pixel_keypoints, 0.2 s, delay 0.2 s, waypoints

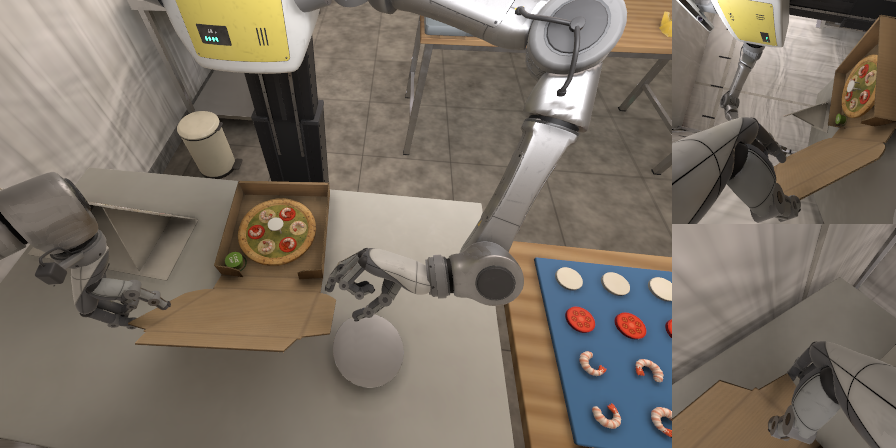R -324 156 553, 64 51 58, -75 57 32, 28, tips 14 20 134, 16 82 136, 6 47 80, -10 44 72. L 16 129 549, -66 67 34, 71 70 0, 32, tips 13 -16 134, 16 -83 135, 7 -47 80, -11 -43 71. Base. Camera 1603, -3 -55 -84

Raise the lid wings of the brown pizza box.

R241586506323621505309639500t501500500i500499500m500500500r500500500 L534572519496649516477620517t500498500i500501500m500500500r500499501 B499499500
